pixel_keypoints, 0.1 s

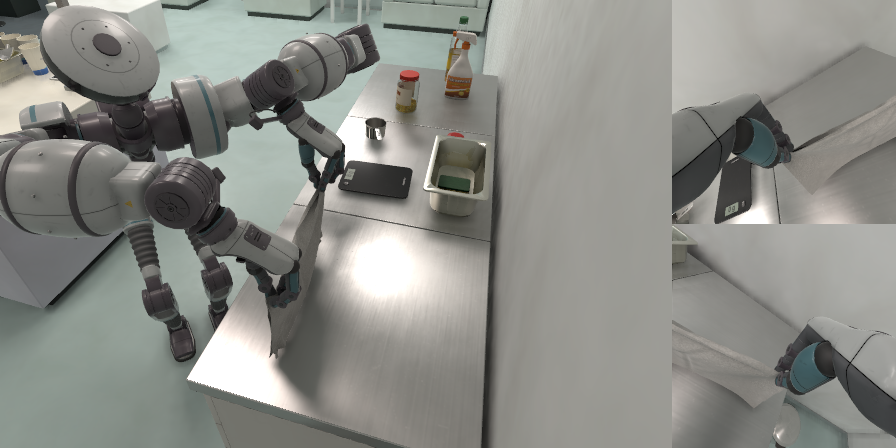R -105 123 765, 0 75 66, 98 14 -16, 0, tips 22 46 154, 31 62 155, 6 58 153. L -33 -98 1019, 0 76 65, -98 -14 16, 0, tips 19 -48 154, 31 -60 154, 4 -59 154. Camera 805, 0 -75 -66

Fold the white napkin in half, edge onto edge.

R452544508449611508463615507t505538482i497476488m501490494 L496383507492447506500448506t507460482i497523489m503510494
